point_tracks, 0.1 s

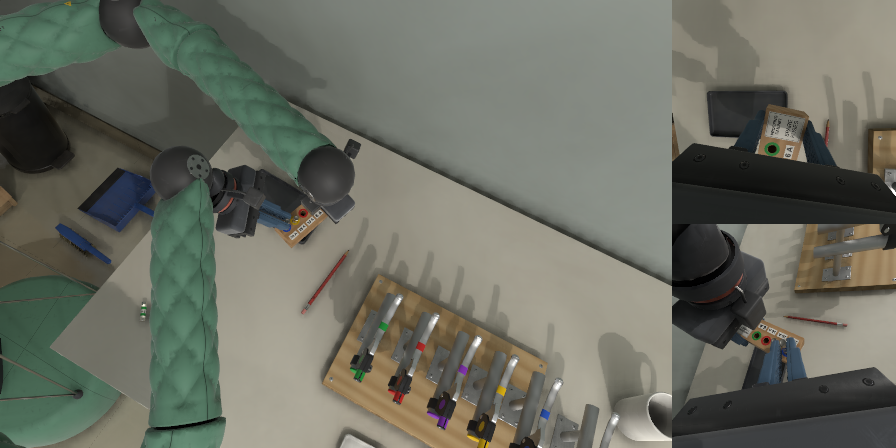R -98 -7 801, 62 31 72, -12 94 -30, 9. L -24 -43 885, -5 16 99, 68 73 -8, 50. Camera 876, 10 -46 -88
0: (228.5, 195.9, 0.715)
1: (282.3, 211.9, 0.805)
2: (279.8, 226.7, 0.797)
10: (324.2, 187.6, 0.766)
11: (334.6, 214.2, 0.882)
12: (311.2, 189.1, 0.887)

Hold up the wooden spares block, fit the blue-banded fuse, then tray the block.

0: (230.0, 196.7, 0.719)
1: (282.5, 214.7, 0.809)
2: (280.7, 225.2, 0.803)
10: (324.3, 187.6, 0.766)
11: (333.0, 212.4, 0.882)
12: (312.9, 190.9, 0.887)
